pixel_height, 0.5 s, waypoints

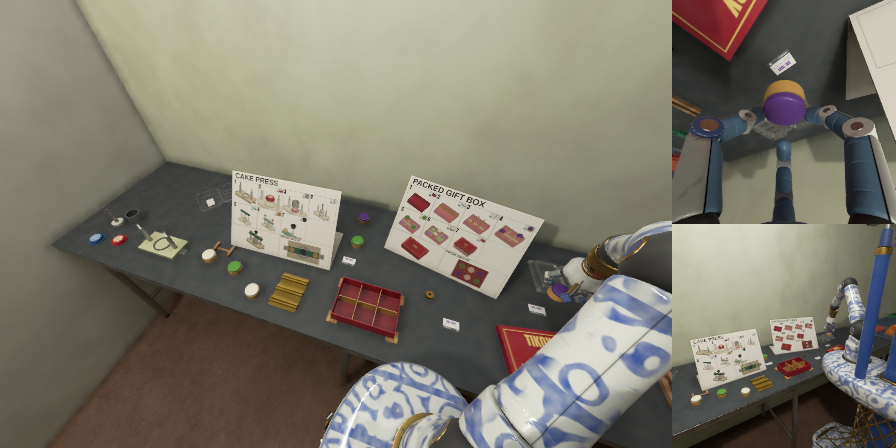R 666 650 363, 30 93 22, -14 -18 97, 45, tips 0 -33 147, 28 18 147, -22 13 145. Base. Camera 812, 0 73 68, 100 0 0

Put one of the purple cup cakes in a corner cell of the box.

R567285162500500500485t500506498i494493498m500500500 B466617501
